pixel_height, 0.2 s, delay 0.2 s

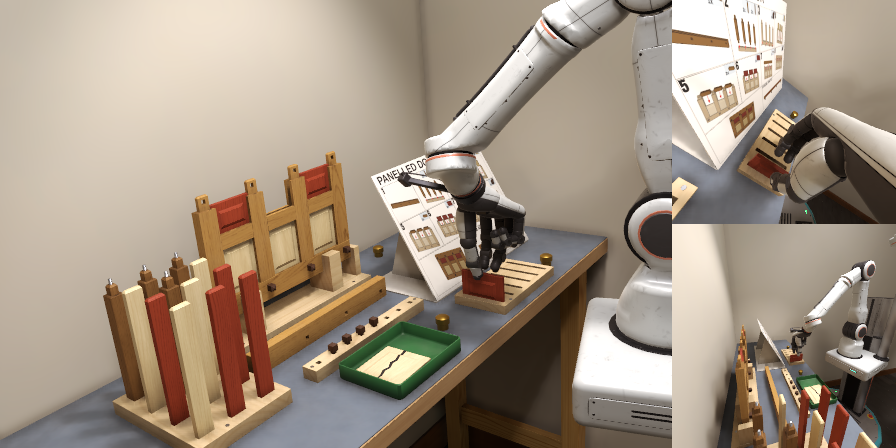R 244 520 1253, 0 100 0, 66 0 75, 28, tips 21 42 177, 34 91 178, 9 91 178, -14 57 93, -30 55 85. Base. Camera 610, -3 30 95, 99 11 0

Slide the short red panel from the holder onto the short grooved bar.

R483271074500500500489t500505500i500493500m500495500r500500500l500500500 B500500500
